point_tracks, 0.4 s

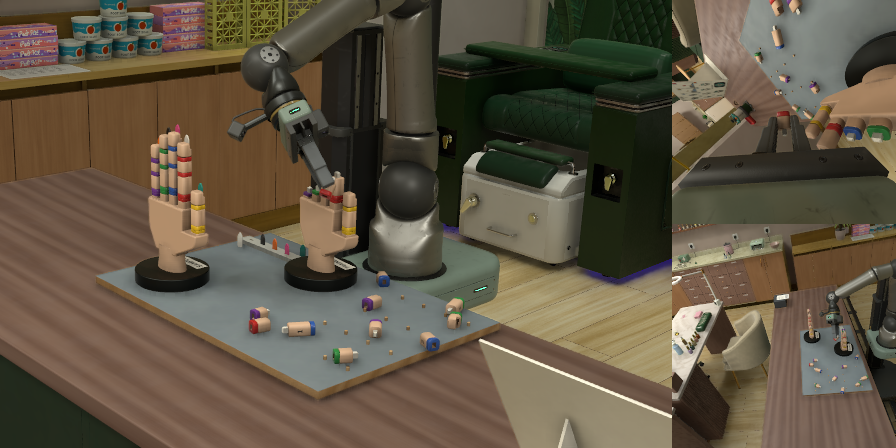R -16 -63 1726, 44 84 -32, 0 35 94, 18. Base. Camera 670, 3 -95 -30
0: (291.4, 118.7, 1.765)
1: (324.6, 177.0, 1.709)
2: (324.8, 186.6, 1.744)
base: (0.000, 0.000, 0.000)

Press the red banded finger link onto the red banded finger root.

0: (295.4, 104.9, 1.777)
1: (326.0, 165.4, 1.727)
2: (329.7, 168.8, 1.746)
